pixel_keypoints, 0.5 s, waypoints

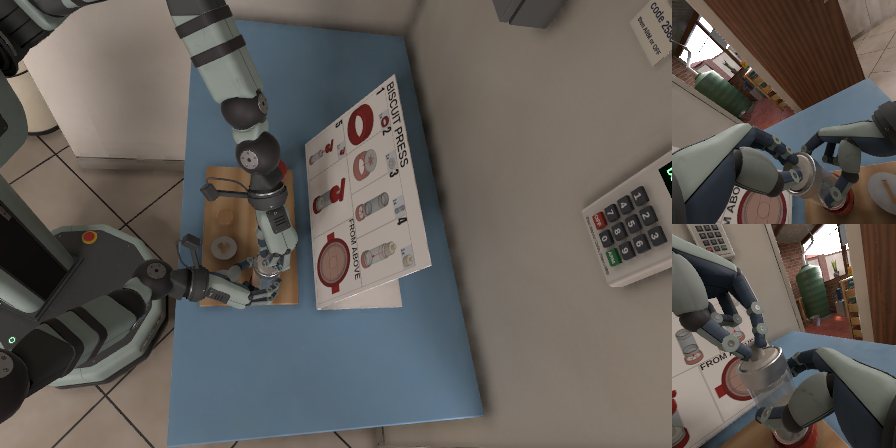R -136 95 861, 61 -36 70, 66 72 -20, 47, tips 13 9 105, 20 69 105, 5 69 105, -8 35 47. L -122 62 801, -27 54 80, -58 -75 32, 9, tips 12 -28 104, 20 -44 105, 6 -55 106, -9 -36 47. Base. Camera 917, 20 -43 -88

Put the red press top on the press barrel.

R380616501420556499437587503t501537489i498481496m499482495r500501499 L443478475426521482440550476t500507500i501486501m500496499r501502508 B500500500
